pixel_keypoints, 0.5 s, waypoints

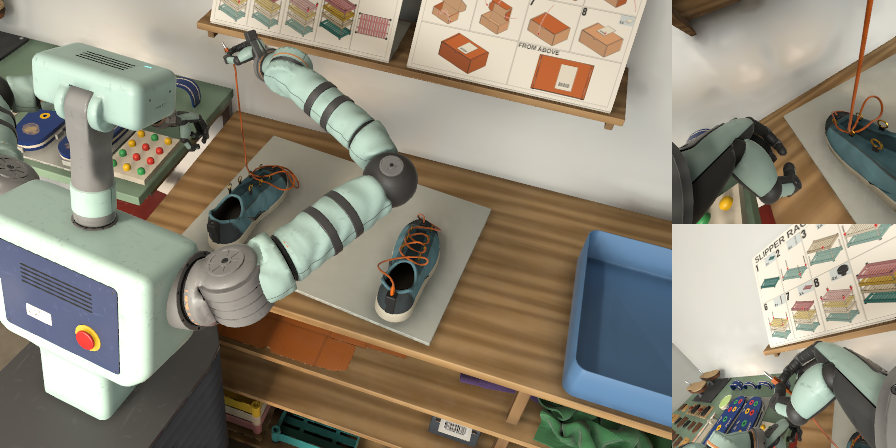R -219 -340 1344, -92 1 40, 32 -59 74, 0, tips 15 31 90, 16 45 92, 6 38 53. L -318 -183 1581, 30 78 55, -42 62 -66, 6, tips 14 -26 90, 15 -53 92, 5 -37 62. Base. Camera 1123, 5 -72 -70

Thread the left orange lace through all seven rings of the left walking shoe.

R481214430421215430425208429t502515491i503486490m500500500 L344316499361389499369378501t500500500i500500500m500500500 B500501500
